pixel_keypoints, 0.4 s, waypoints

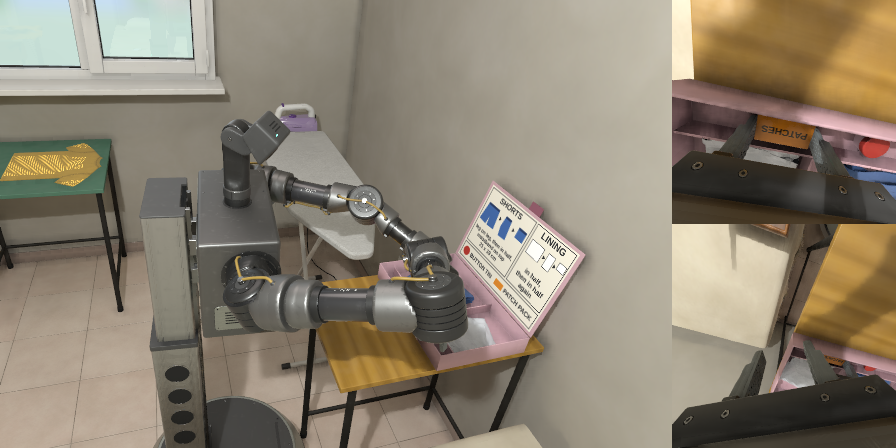R 244 295 1233, 16 79 59, -73 -31 61, 53. L 275 314 1472, -9 84 53, -31 -53 79, 69. Base. Camera 1049, 9 -84 -53

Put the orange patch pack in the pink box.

R593623501 L596612505583643502594671507 B500500501
